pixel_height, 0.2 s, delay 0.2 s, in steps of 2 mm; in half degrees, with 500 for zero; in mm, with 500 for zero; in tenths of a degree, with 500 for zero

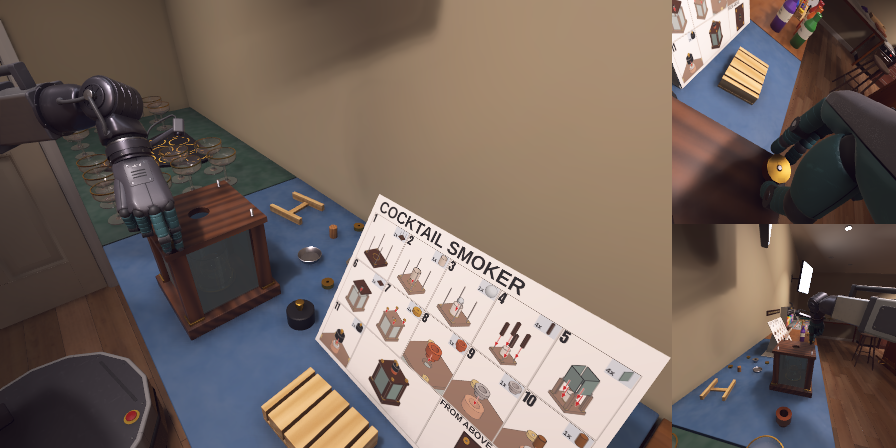R -285 377 521, 0 100 -1, 51 0 -86, 27, tips 15 26 122, 24 69 124, 5 67 122, -8 28 65, -17 30 57. Base. Camera 1457, -1 56 83, 100 2 0

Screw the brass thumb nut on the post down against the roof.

R170238540500401499507t500497500i500503500m501505501r500501507l499502512 B500500500
